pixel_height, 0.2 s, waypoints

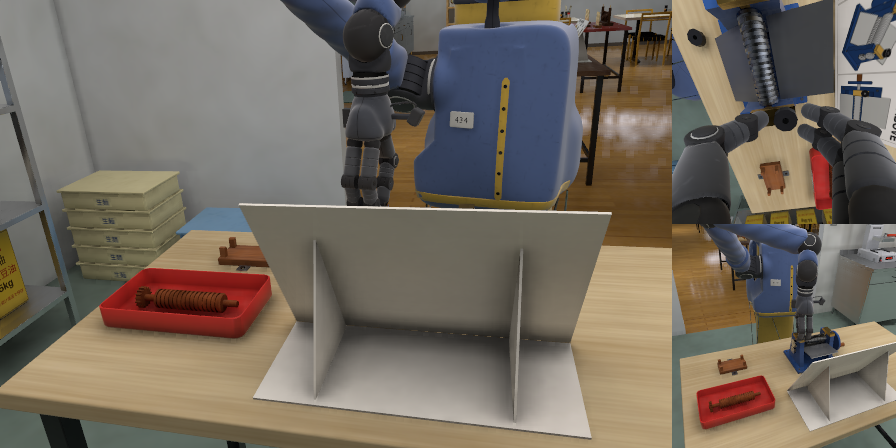R 45 322 892, 0 100 -1, -46 -1 -89, 41, tips 0 -32 176, 15 32 178, -15 30 178. Camera 492, -3 38 93, 100 7 0

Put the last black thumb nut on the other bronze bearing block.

R375187189500499500499t500500501i500499500m500500500
